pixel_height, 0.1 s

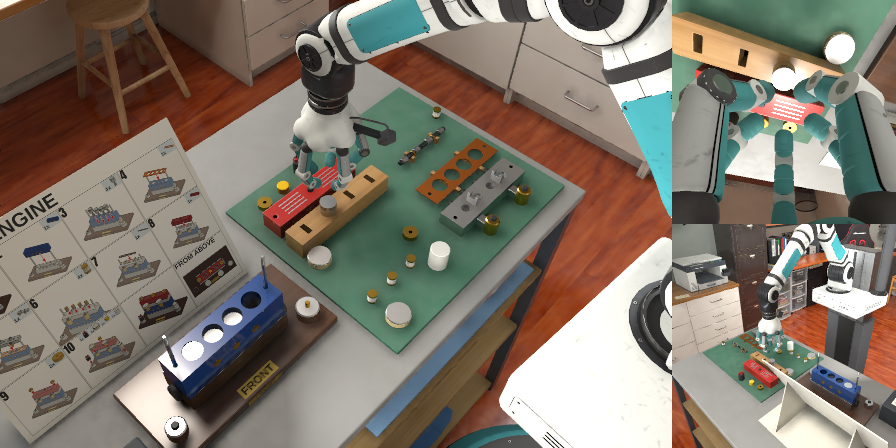R -5 801 754, 0 100 0, -98 0 -19, 38, tips 0 -27 146, 25 -8 147, 16 22 146, -16 22 147, -25 -8 146. Base. Camera 951, 1 78 63, 100 -1 0

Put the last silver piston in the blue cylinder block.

R327173144501501500500t500500500i500500500m500500500r500500500l500500500 B500500500
